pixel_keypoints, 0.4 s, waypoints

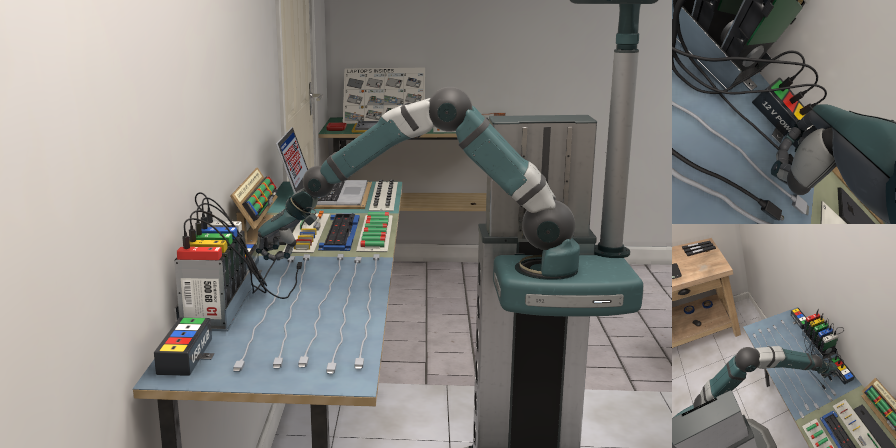R -151 92 1968, 3 92 39, -99 -2 12, 0, tips 18 38 105, 19 51 108, 7 45 64. Base. Camera 681, -2 -96 -29

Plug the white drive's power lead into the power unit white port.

R443462502442533495435531496t500504499i501496498m500500502 B500500500
